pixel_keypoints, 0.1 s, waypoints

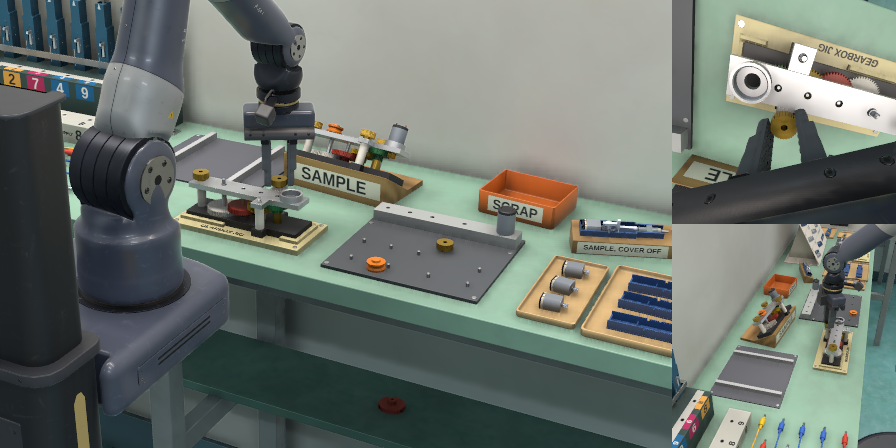R -92 -75 1818, -2 91 42, -100 3 -9, 26. Base. Camera 782, 1 -91 -42

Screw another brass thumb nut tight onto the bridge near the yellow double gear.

R442324500449430497437428502 B500500500
